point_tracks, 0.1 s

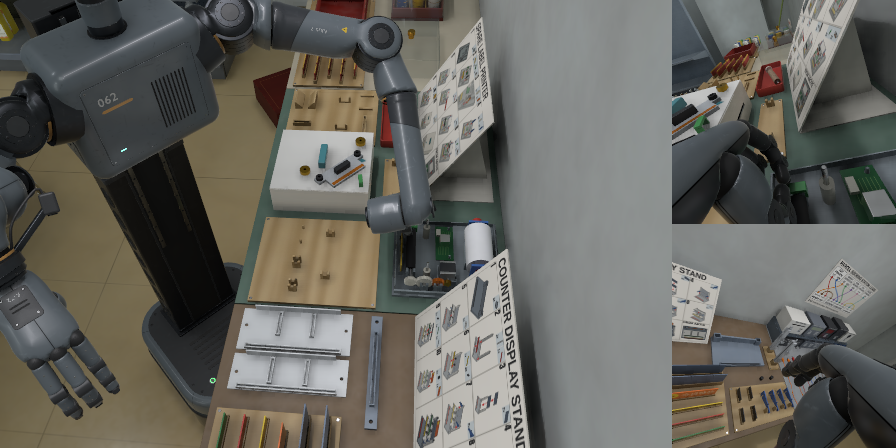R -317 166 723, 5 63 77, 65 57 -50, 96, tips 17 -13 122, 29 106 123, 6 107 125, -18 107 121. L 170 4 1379, 38 55 74, 17 75 -64, 0, tips 18 -38 106, 25 -53 107, 6 -44 69, -13 -40 60. Base. Camera 1125, -5 -63 -77
0: (36.8, 306.0, 0.631)
1: (60.0, 326.1, 0.753)
2: (100.5, 389.9, 0.694)
3: (0.017, -0.013, 0.122)
4: (0.029, 0.106, 0.123)
5: (0.006, 0.107, 0.125)
6: (-0.018, 0.107, 0.121)
10: (390.9, 194.7, 1.290)
11: (407.8, 227.7, 1.373)
12: (405.7, 221.4, 1.386)
13: (0.018, -0.038, 0.106)
14: (0.025, -0.053, 0.107)
15: (0.006, -0.044, 0.069)
16: (-0.013, -0.040, 0.060)
base: (0.000, 0.000, 0.000)

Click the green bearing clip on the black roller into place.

0: (36.3, 306.1, 0.631)
1: (59.6, 326.2, 0.753)
2: (100.0, 390.0, 0.694)
10: (390.3, 192.7, 1.285)
11: (407.4, 225.8, 1.368)
12: (405.2, 219.5, 1.381)
13: (0.018, -0.041, 0.104)
14: (0.025, -0.050, 0.106)
15: (0.006, -0.044, 0.067)
16: (-0.013, -0.040, 0.058)
